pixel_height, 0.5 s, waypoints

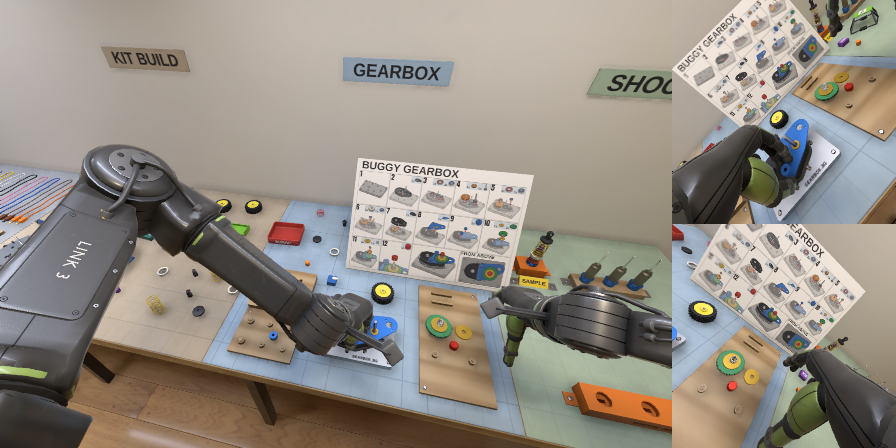R 316 516 293, 0 100 -1, 21 1 98, 96, tips 15 -13 123, 24 105 124, 6 106 125, -10 40 66, -21 39 59. L 40 562 302, 1 100 -1, -45 0 -89, 18, tips 15 -30 124, 24 -64 125, 6 -62 125, -10 -40 66, -22 -39 59. Base. Camera 628, 0 65 76, 100 0 0

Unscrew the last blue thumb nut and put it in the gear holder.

R501328112501500500500t500501500i500500500m500500500l500501499 L356335065499438500482t501490498i499506500m500507498r500500499l500499499 B500500500
